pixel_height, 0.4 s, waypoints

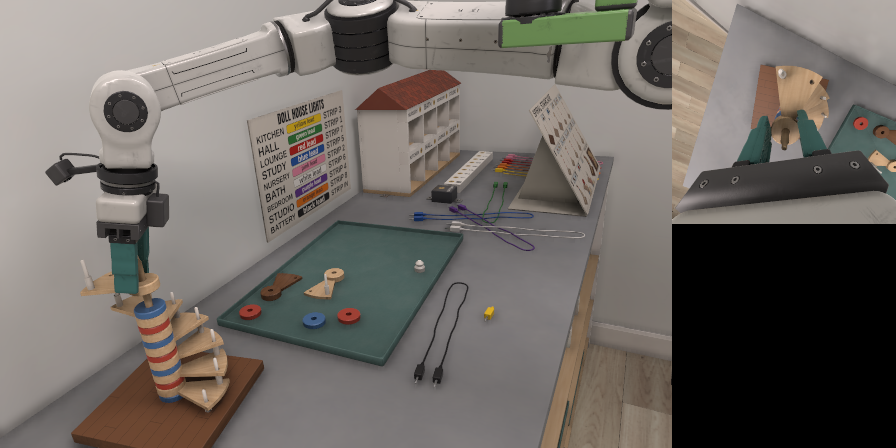R -302 287 585, -21 98 -2, -8 0 100, 38. Base. Camera 509, -4 38 92, 100 10 0

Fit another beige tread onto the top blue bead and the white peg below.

R133281212500500500492 B500500500
